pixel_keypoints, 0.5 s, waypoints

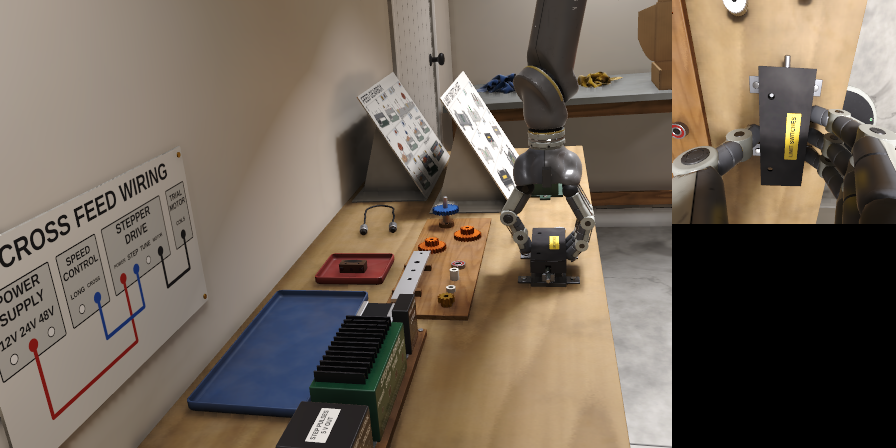R 376 32 1252, 11 94 32, 95 -2 -30, 53, tips 0 -39 175, 30 37 178, 0 37 178, -30 37 178. Base. Camera 520, -11 -94 -32

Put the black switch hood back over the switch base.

R709437503694534501728533505t500511498i500494499m500494499r500494499 B500500500
